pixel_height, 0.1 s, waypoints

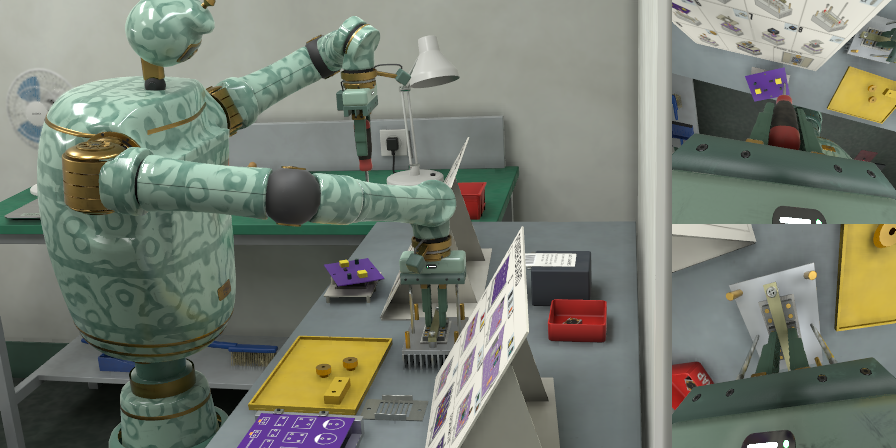R 119 692 1680, -1 100 -1, -98 -1 19, 13. L 19 435 1962, -1 100 1, -22 1 -98, 29. Base. Camera 754, -2 29 96, 100 8 0

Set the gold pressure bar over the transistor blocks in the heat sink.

R435318063500500500487 L363147319500500500491 B500500500
